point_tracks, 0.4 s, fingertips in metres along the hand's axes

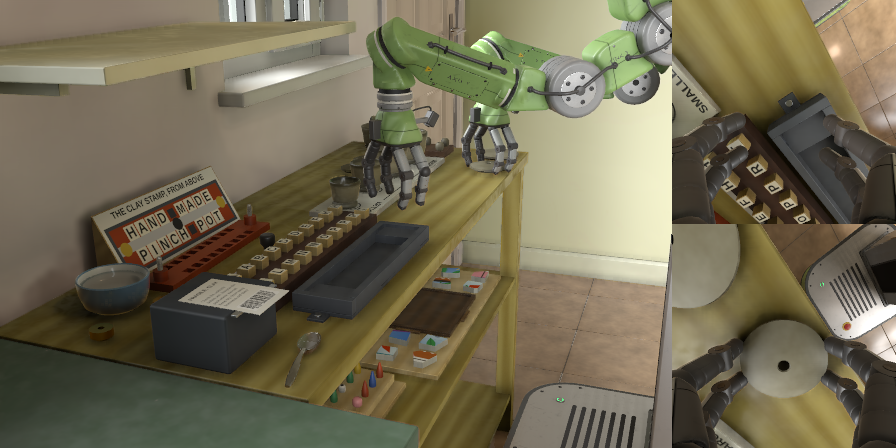R 354 -141 1811, 3 95 31, 52 25 -82, 74, tips 19 -45 146, 18 45 146, -18 44 147, -18 -45 147. L 104 -53 1361, 3 95 31, 51 25 -82, 73, tips 19 45 146, 18 -44 146, -18 -44 146, -18 45 146. Base. Camera 453, -3 -95 -31
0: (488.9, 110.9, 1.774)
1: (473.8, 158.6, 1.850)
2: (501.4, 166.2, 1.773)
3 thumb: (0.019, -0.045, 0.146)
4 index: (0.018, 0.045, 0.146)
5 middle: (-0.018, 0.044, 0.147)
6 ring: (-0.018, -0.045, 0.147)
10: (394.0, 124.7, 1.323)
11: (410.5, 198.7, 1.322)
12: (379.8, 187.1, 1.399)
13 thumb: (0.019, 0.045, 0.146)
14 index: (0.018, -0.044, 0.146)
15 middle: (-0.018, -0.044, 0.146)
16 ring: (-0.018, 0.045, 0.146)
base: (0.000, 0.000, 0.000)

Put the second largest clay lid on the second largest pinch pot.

0: (484.1, 100.0, 1.763)
1: (471.5, 149.1, 1.832)
2: (494.1, 155.0, 1.769)
3 thumb: (0.019, -0.036, 0.146)
4 index: (0.018, 0.030, 0.145)
5 middle: (-0.018, 0.029, 0.146)
6 ring: (-0.018, -0.030, 0.146)
10: (394.1, 124.7, 1.323)
11: (410.8, 198.8, 1.322)
12: (379.7, 187.0, 1.399)
13 thumb: (0.019, 0.044, 0.146)
14 index: (0.018, -0.045, 0.147)
